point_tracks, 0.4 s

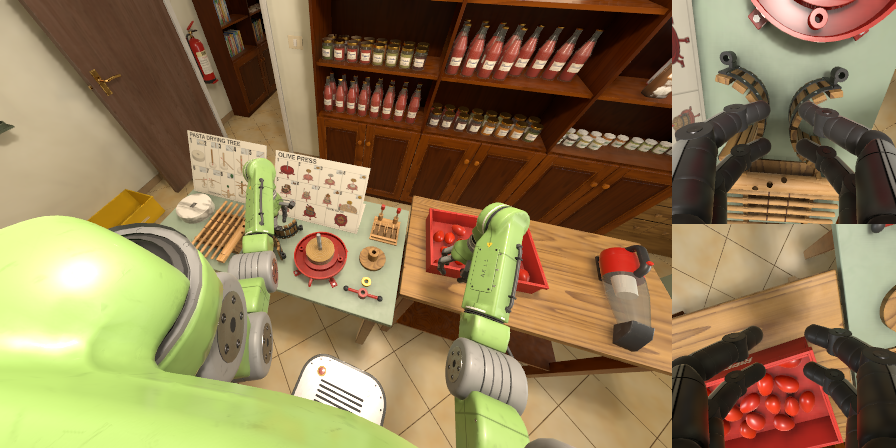R 368 146 699, 0 59 81, -85 -43 31, 34, tips 18 -25 147, 18 25 147, -18 25 147, -18 -25 147. L -226 -4 866, 1 59 81, -22 79 -58, 23, tips 19 19 147, 18 -19 146, -18 -19 147, -18 19 147. Base. Head 22 54. Camera 861, 0 -59 -81
0: (471.8, 251.1, 0.602)
1: (461.7, 274.1, 0.690)
2: (444.3, 265.6, 0.707)
3: (0.018, -0.025, 0.147)
4: (0.018, 0.025, 0.147)
5: (-0.018, 0.025, 0.147)
6: (-0.018, -0.025, 0.147)
10: (269.1, 201.3, 0.770)
11: (274.5, 226.5, 0.854)
12: (278.6, 217.8, 0.879)
13: (0.019, 0.019, 0.147)
14: (0.018, -0.019, 0.146)
15: (-0.018, -0.019, 0.147)
16: (-0.018, 0.019, 0.147)
base: (0.000, 0.000, 0.000)
head: (0.388, 0.934)

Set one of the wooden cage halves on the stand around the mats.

0: (471.9, 251.2, 0.601)
1: (461.9, 274.3, 0.690)
2: (444.3, 265.7, 0.707)
4: (0.018, 0.026, 0.147)
5: (-0.018, 0.026, 0.147)
6: (-0.018, -0.026, 0.147)
10: (257.0, 210.0, 0.799)
11: (263.1, 233.5, 0.884)
12: (267.4, 225.0, 0.908)
14: (0.018, -0.020, 0.147)
